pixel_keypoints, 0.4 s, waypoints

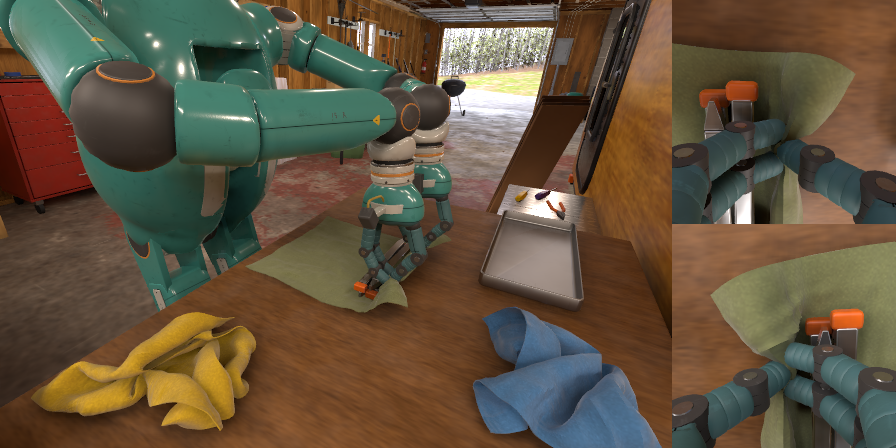R 88 77 556, 6 93 36, -86 -13 50, 0, tips 0 -5 142, 12 7 145, -12 6 145. L 161 31 664, 6 94 35, 85 13 -50, 0, tips 0 4 141, 12 -7 145, -12 -7 144. Base. Camera 1138, 3 -91 -41

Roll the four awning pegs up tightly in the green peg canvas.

R534457530553568510541566512t500513494i500488494m500489494 L570423524584519508573518509t500488494i500510495m500511495
